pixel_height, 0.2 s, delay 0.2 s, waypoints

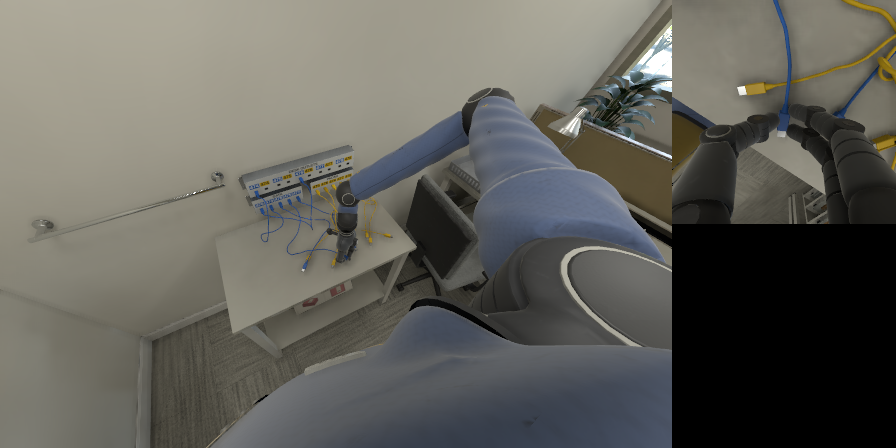R 39 881 524, 0 100 0, 45 0 89, 9, tips 0 -17 176, 15 15 178, -15 14 178. Base. Head -27 51. Camera 922, 0 78 63, 100 0 0

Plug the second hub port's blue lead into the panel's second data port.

R344254043500500500491t500511496i500491497m500492497 B500500500
